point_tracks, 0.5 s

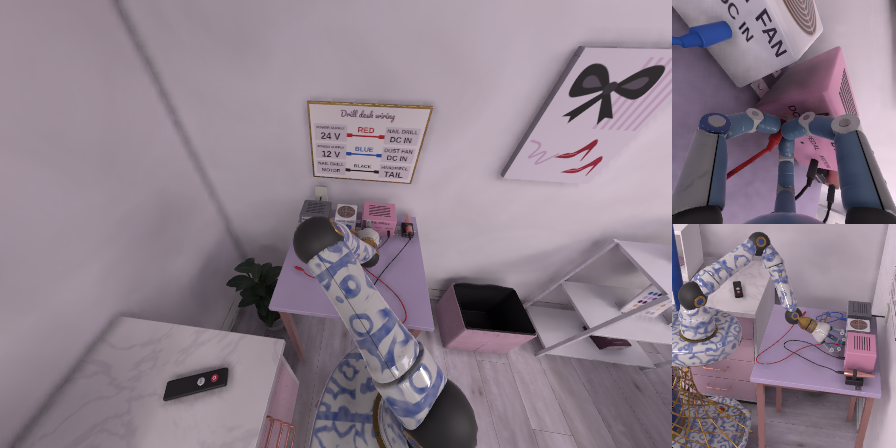R 134 29 951, 13 -30 95, 88 -40 -25, 5, tips 0 -13 133, 5 3 128, -10 9 133. Base. Head 4 46. Camera 743, 0 -70 -72
0: (366.5, 240.1, 0.838)
1: (363.7, 230.9, 0.954)
2: (369.2, 228.5, 0.948)
3: (0.000, -0.013, 0.133)
4: (0.005, 0.003, 0.128)
5: (-0.010, 0.009, 0.133)
base: (0.000, 0.000, 0.000)
head: (0.062, 0.799)

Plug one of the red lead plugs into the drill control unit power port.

0: (366.5, 239.5, 0.842)
1: (364.3, 229.6, 0.957)
2: (368.6, 227.8, 0.952)
3: (0.000, -0.006, 0.128)
4: (0.004, 0.002, 0.127)
5: (-0.001, 0.000, 0.125)
